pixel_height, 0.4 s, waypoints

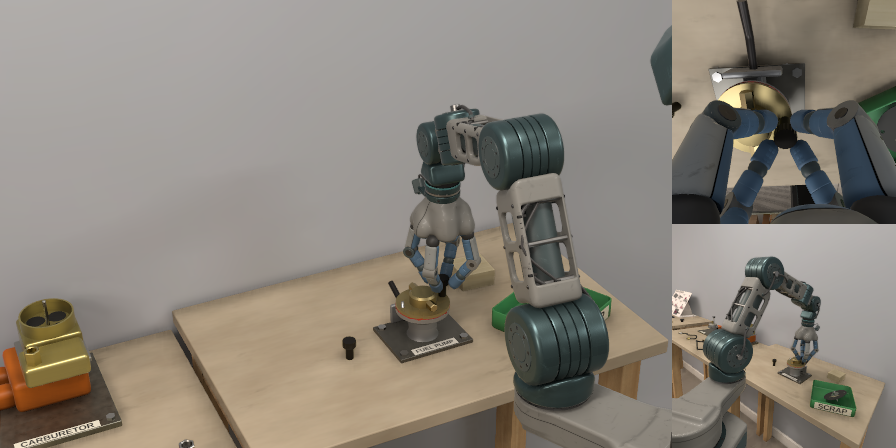R 146 1028 1669, 0 100 0, 91 0 -42, 26, tips 0 -22 157, 22 0 157, 0 23 157, -22 0 157. Base. Camera 1142, -2 48 88, 100 4 0

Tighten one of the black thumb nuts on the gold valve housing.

R441276113500401500508t500496500i504500500m500504500r496500500 B500500500
